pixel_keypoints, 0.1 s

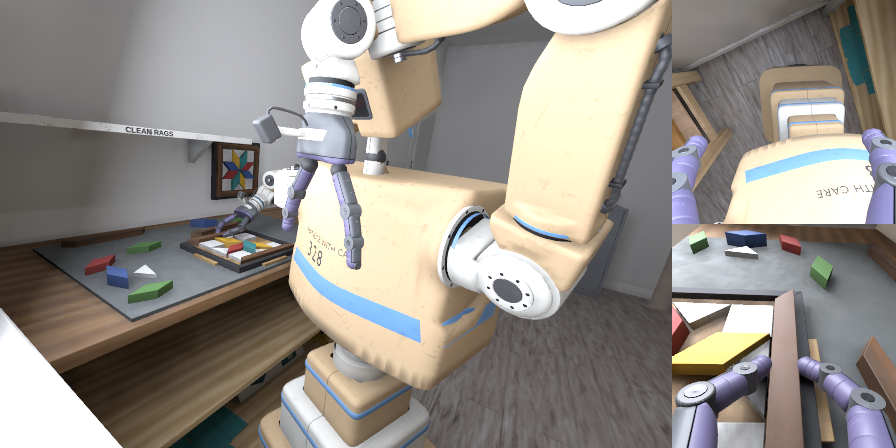R -386 30 1051, -52 61 -60, -84 -22 50, 20, tips 0 -18 146, 0 18 147. L -25 16 392, -11 96 24, -60 -26 75, 126, tips 0 75 146, 0 -74 147. Base. Camera 1145, 11 -96 -24

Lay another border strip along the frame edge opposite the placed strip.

R411480500390513502384510497t500499500i500501500 L489373500 B500500500
